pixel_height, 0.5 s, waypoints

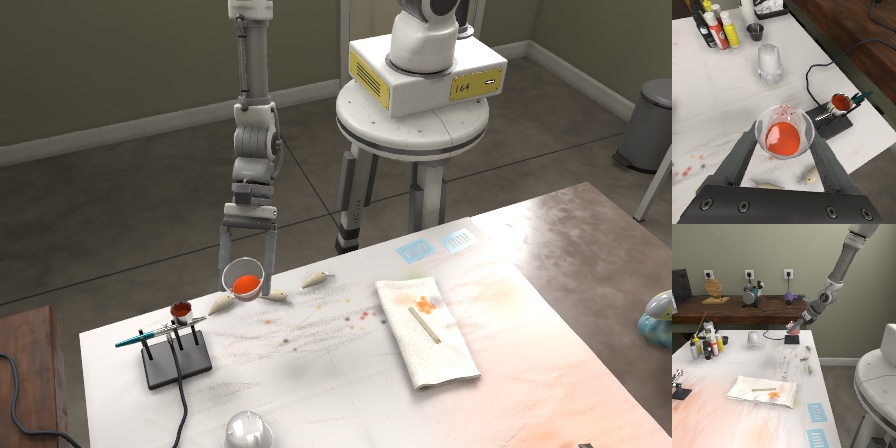R -156 712 639, -8 75 -66, -99 1 14, 63. Camera 844, 0 67 75, 100 0 0

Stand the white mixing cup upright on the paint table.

R306320075472491504499
